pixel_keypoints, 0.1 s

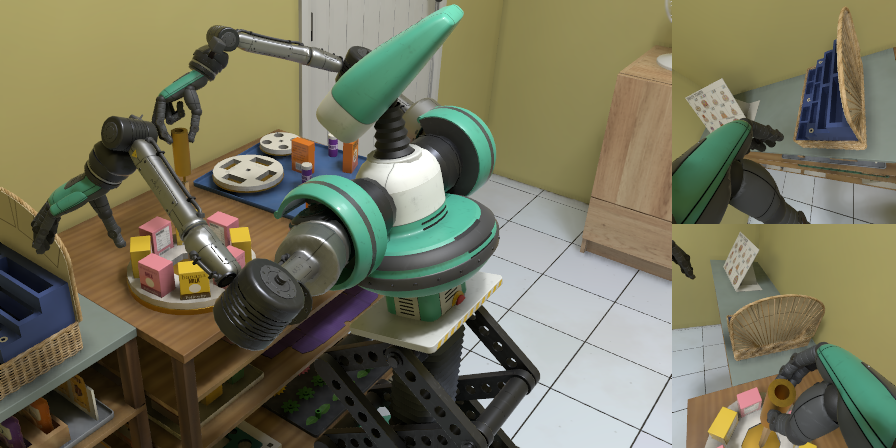R -318 -177 1543, 7 99 12, -98 9 -19, 26, tips 15 26 124, 23 67 125, 7 68 125, -10 42 56, -22 41 51. L -410 27 1229, -1 86 51, 100 2 -1, 96, tips 15 12 123, 21 -106 124, 4 -106 125, -13 -107 122, -28 -104 102. Base. Camera 1753, 2 -86 -52

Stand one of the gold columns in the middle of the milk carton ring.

R340284501353372501337373503t501512497i499494498m500494498r500500500l500500500 L236425500 B500500500
